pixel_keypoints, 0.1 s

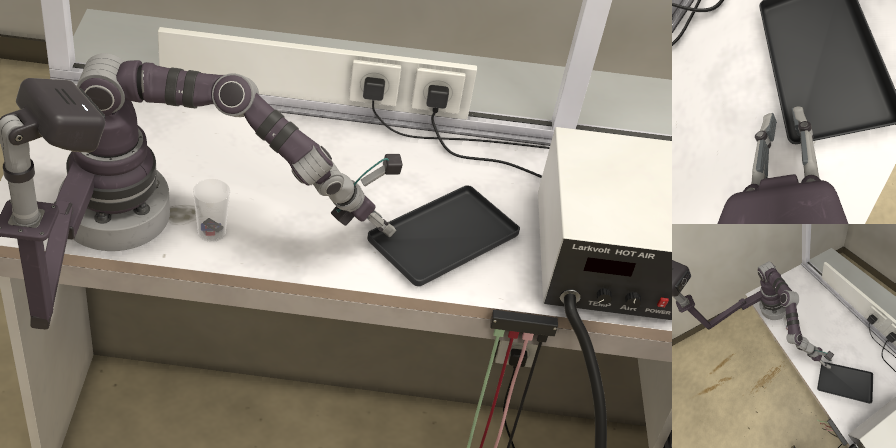R 70 -3 1733, 44 34 83, 59 58 -55, 23. Camera 1962, 7 -73 -68

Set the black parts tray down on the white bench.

R510442492
